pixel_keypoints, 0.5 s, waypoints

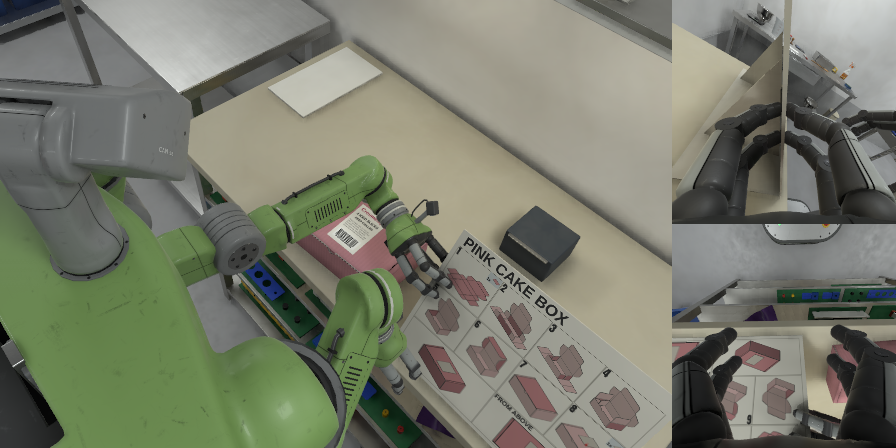R 77 228 1003, 13 49 86, -66 -60 45, 102, tips 18 -59 147, 18 59 147, -18 59 147, -18 -60 147. L 194 114 1070, 52 80 -30, -64 13 -76, 0, tips 18 5 146, 18 -8 146, -18 -8 146, -18 5 146. Base. Camera 1958, 2 -61 -79

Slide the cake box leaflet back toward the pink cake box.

R538661500570735499519657501t500499500i500500501m500500500r500500500 L547483524578560525583558524t500486492i500522488m500521489r500480489 B500500500
